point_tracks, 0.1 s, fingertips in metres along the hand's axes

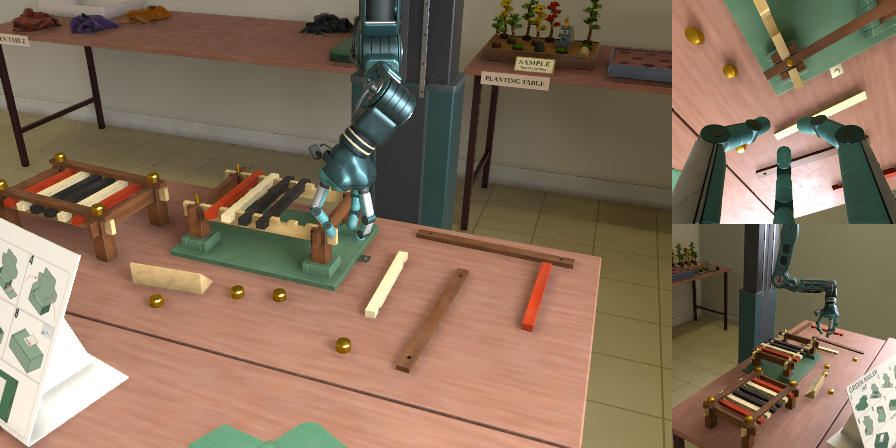R 20 8 1220, -1 88 48, 98 -8 16, 38, tips 0 -27 153, 23 13 152, -24 14 153. Base. Camera 1466, 0 -88 -47
0: (347.1, 166.6, 1.162)
1: (330.2, 228.9, 1.215)
2: (361.6, 226.3, 1.224)
3 thumb: (0.000, -0.027, 0.153)
4 index: (0.023, 0.013, 0.152)
5 middle: (-0.024, 0.014, 0.153)
base: (0.000, 0.000, 0.000)

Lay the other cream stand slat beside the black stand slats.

0: (375.3, 172.1, 1.187)
1: (359.9, 235.5, 1.232)
2: (387.0, 228.2, 1.256)
5 middle: (-0.024, 0.013, 0.153)
